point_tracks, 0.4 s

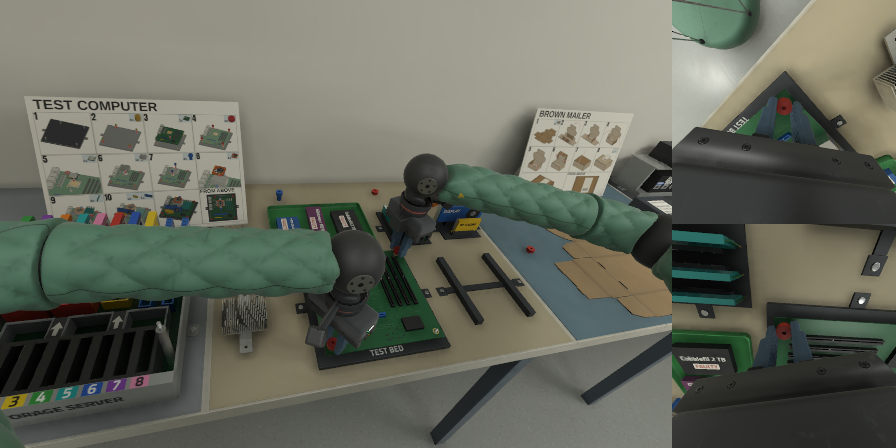R 153 59 798, -14 76 64, 50 61 -61, 20. L -4 210 584, -14 76 64, -74 -51 45, 20. Base. Camera 1380, 14 -76 -64
0: (411.9, 208.5, 0.721)
1: (392.7, 241.9, 0.810)
2: (402.8, 252.5, 0.786)
10: (342.9, 299.3, 0.508)
11: (324.6, 332.6, 0.593)
12: (341.1, 347.7, 0.575)
base: (0.000, 0.000, 0.000)

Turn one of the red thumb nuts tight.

0: (411.4, 208.6, 0.722)
1: (398.8, 242.8, 0.811)
2: (395.8, 251.8, 0.785)
10: (342.9, 299.5, 0.509)
11: (332.8, 331.9, 0.598)
12: (331.6, 349.5, 0.571)
